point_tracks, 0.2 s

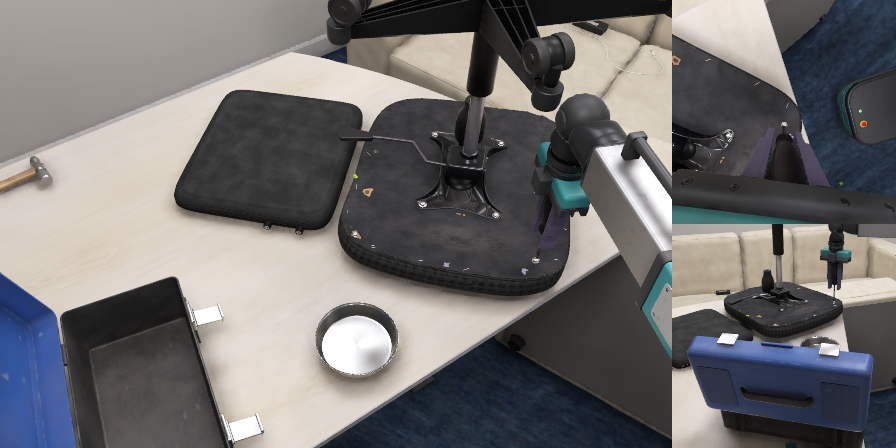R 372 18 1176, 3 65 76, 10 76 -65, 32. Camera 1070, -3 -65 -76
0: (558.4, 186.5, 1.085)
1: (538.7, 221.9, 1.193)
2: (547.6, 244.1, 1.160)

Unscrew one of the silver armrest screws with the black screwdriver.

0: (558.5, 186.3, 1.084)
1: (543.7, 228.4, 1.182)
2: (542.7, 236.7, 1.169)
